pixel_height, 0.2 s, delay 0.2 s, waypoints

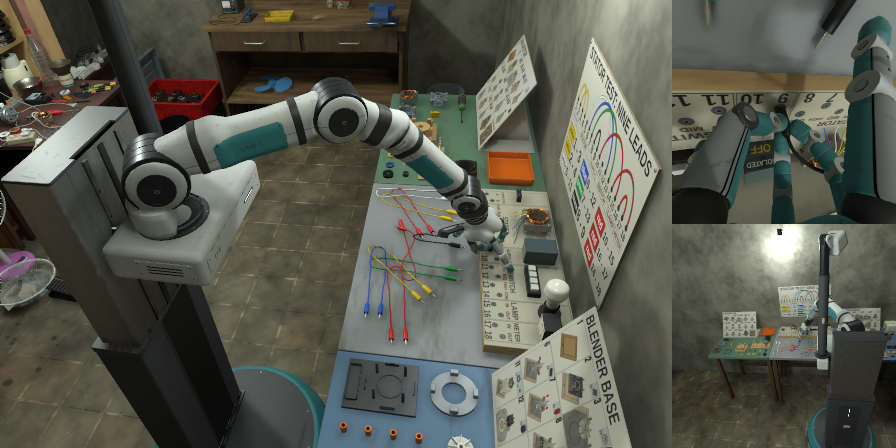R 353 956 987, 40 89 24, 71 -46 54, 6, tips 0 -8 142, 98 -32 141, 9 9 145, -9 9 145, -89 -29 145. Base. Camera 1017, -5 66 75, 100 7 0

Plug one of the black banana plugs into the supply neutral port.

R488247045500500501503t500521484i502499498m483481482r516481483l499500499 B500500500
